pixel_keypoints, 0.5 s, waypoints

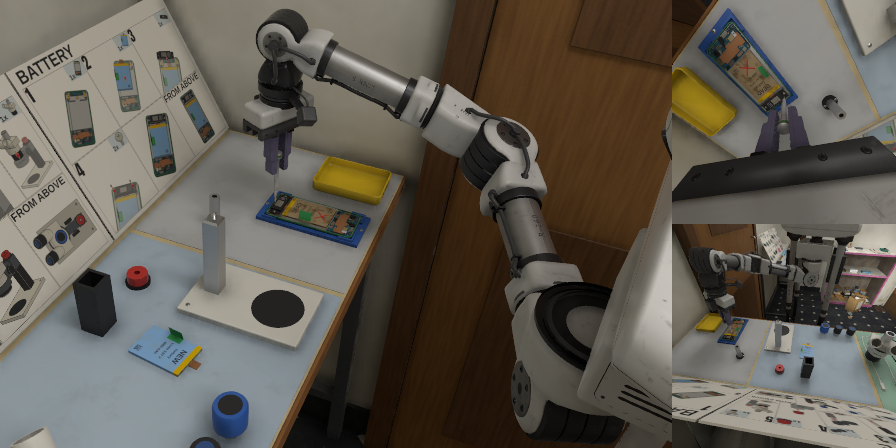R -100 -101 1105, -9 79 61, -70 38 -60, 14. Base. Camera 1577, 10 -79 -61

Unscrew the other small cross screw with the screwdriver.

R445311507448407497437405516 B500500500
